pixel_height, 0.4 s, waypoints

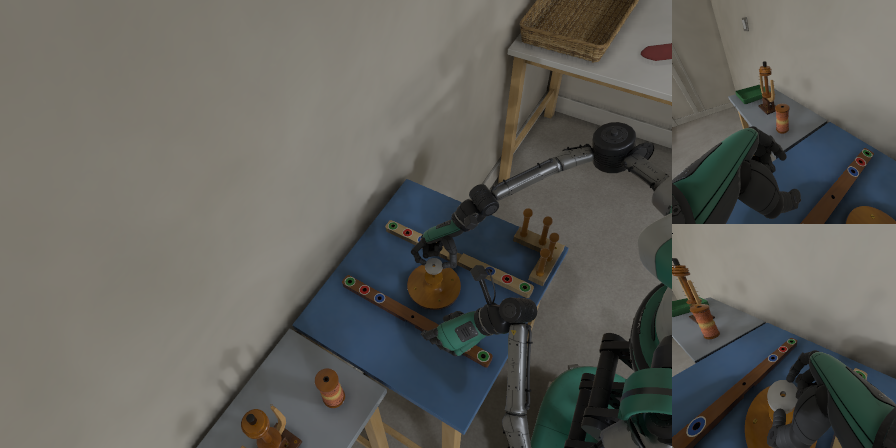R 67 1295 790, -15 83 -54, -96 1 28, 25, tips 16 19 107, 16 74 108, 6 45 62, -10 42 56, -22 42 51. L 54 1212 583, -32 81 49, 84 0 55, 28, tips 15 -17 124, 15 -77 126, 6 -43 74, -10 -40 66, -22 -39 60. Base. Camera 1401, -12 80 59, 99 15 0

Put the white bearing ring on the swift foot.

R432268100500499502485t500507498i501493498m500500500r500500500l501499500 L436325188500500500499t500500500i500500500m500500500r500500500l501500501 B500500500
